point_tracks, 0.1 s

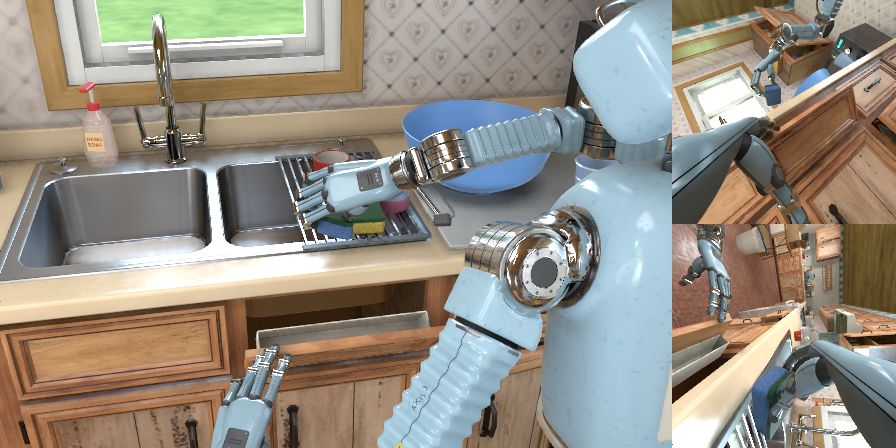R -8 -13 1227, -14 31 94, -97 13 -19, 48, tips 16 56 128, 25 122 127, 6 120 128, -11 116 122, -28 118 106. L -109 323 1172, 14 34 93, -19 93 -31, 108, tips 16 -23 126, 27 -188 108, 1 -201 112, -11 -190 109, -27 -137 106. Camera 1596, 0 -87 -49
0: (340.9, 191.1, 1.114)
1: (349.5, 213.1, 1.233)
2: (311.5, 217.9, 1.220)
3: (0.016, 0.056, 0.128)
4: (0.025, 0.122, 0.127)
5: (0.006, 0.120, 0.128)
6: (-0.011, 0.116, 0.122)
7: (-0.028, 0.118, 0.106)
10: (251.2, 410.1, 1.061)
11: (261.2, 456.1, 1.153)
12: (277.6, 378.1, 1.192)
13: (0.016, -0.023, 0.126)
14: (0.027, -0.188, 0.108)
15: (0.001, -0.201, 0.112)
16: (-0.011, -0.190, 0.109)
17: (-0.027, -0.137, 0.106)

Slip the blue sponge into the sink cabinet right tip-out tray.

0: (346.0, 194.8, 1.086)
1: (355.9, 227.2, 1.198)
2: (318.7, 232.4, 1.185)
3: (0.016, 0.058, 0.128)
4: (0.025, 0.120, 0.127)
5: (0.006, 0.119, 0.127)
7: (-0.028, 0.119, 0.106)
10: (251.1, 409.6, 1.065)
11: (261.1, 457.6, 1.154)
12: (277.3, 379.7, 1.197)
15: (0.000, -0.197, 0.116)
16: (-0.011, -0.187, 0.112)
17: (-0.028, -0.137, 0.106)
